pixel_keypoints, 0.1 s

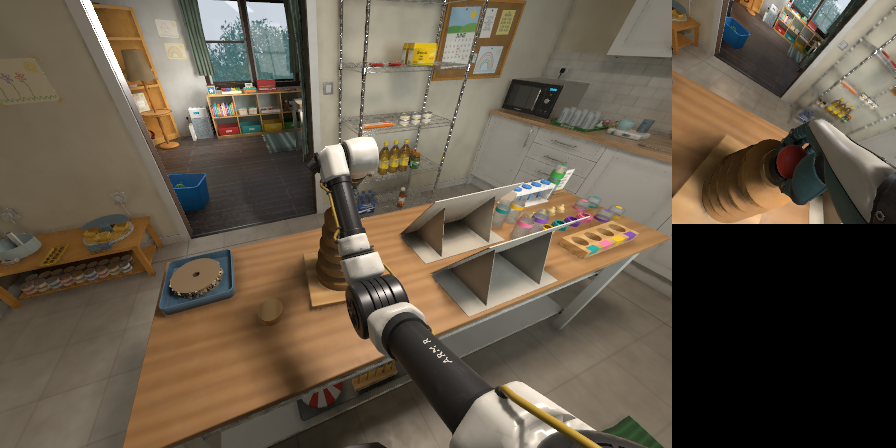R 14 -53 731, -2 80 60, -20 -59 78, 28, tips 1 25 122, 23 67 125, 4 71 125, -13 63 121, -27 66 109. Base. Head -20 36. Camera 706, 0 -80 -60

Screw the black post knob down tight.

R505415500505475508503467492t520534487i497482494m500487496r500496499l500500500 B500500500
